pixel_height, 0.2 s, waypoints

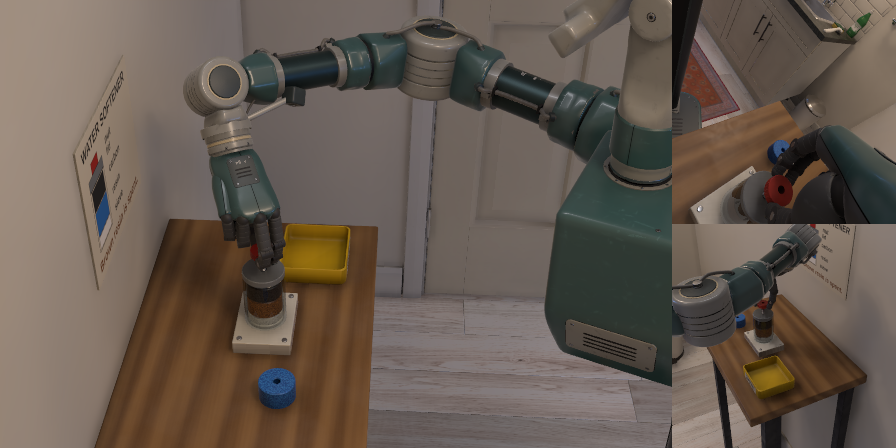R -101 846 1079, 1 100 0, 39 0 -92, 23, tips 15 28 124, 24 66 125, 6 66 125, -10 43 56, -22 42 51. Base. Camera 985, 0 60 80, 100 0 0

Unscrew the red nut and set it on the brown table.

R258235158500505500485t501514496i499492498m500492498r500500500l501499500 B500500500
